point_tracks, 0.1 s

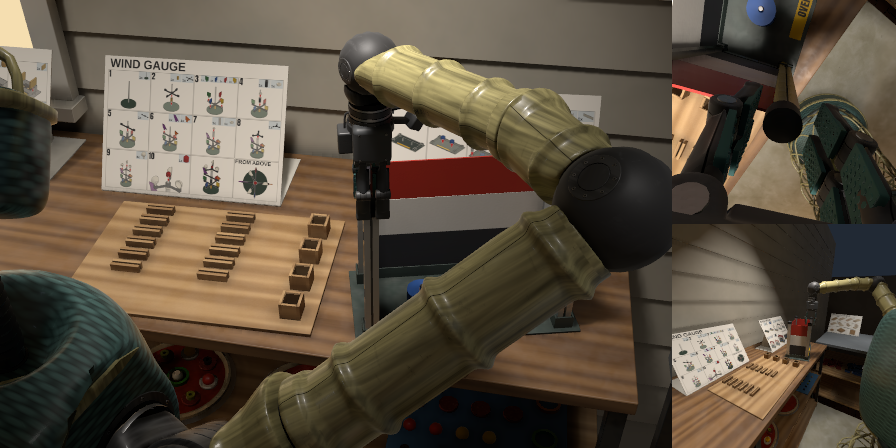R 55 -40 1267, 3 79 61, 5 61 -79, 47. Base. Camera 1040, -3 -79 -61
0: (369.5, 131.0, 1.194)
1: (368.3, 184.9, 1.294)
2: (372.1, 209.9, 1.241)
base: (0.000, 0.000, 0.000)

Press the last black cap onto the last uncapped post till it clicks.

0: (369.2, 111.3, 1.173)
1: (367.0, 160.6, 1.289)
2: (373.2, 200.0, 1.204)
